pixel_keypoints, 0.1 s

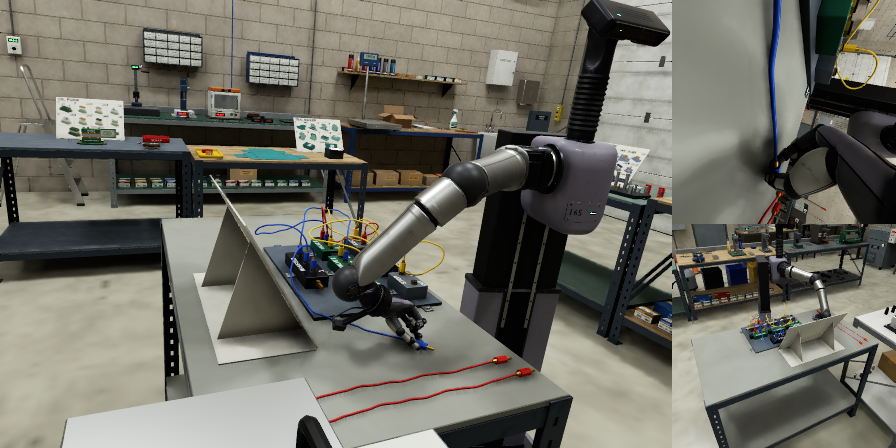R 170 244 956, 58 80 -16, 51 -20 83, 4, tips 13 26 104, 14 49 105, 5 37 60, -8 34 54. Base. Camera 503, 8 -95 -29

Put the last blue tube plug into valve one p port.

R546599498579673501583668496t500506499i500496498m500500497r500500498 B500500500
